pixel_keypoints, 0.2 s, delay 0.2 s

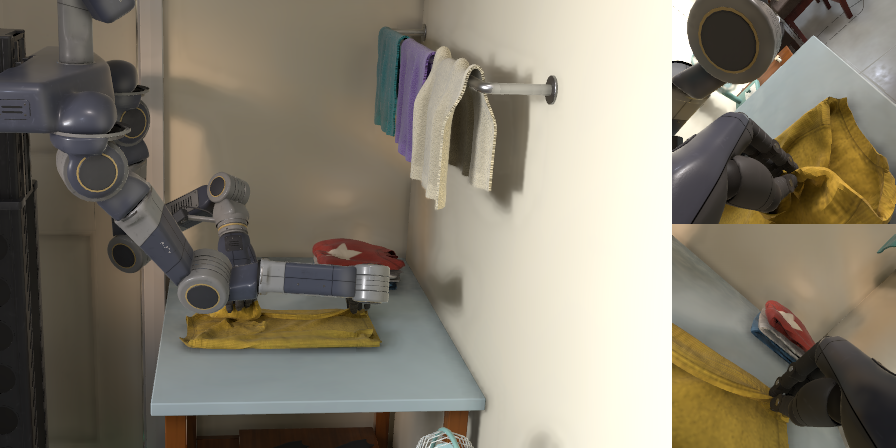R 37 169 1896, -2 69 73, -8 -73 68, 0, tips 15 42 125, 22 51 126, 4 49 127, -13 47 122, -28 49 110. L -205 159 1821, 6 97 23, -15 -22 96, 0, tips 15 -40 123, 22 -51 126, 3 -49 125, -13 -47 122, -28 -49 109. Base. Camera 740, 5 -96 -29

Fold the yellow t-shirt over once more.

R520573497517630500516619499t504534483i497480491m501488493r500500500l500501500 L390539497396624498397628498t505471486i497521490m502509495r500499500l501500500 B500500500
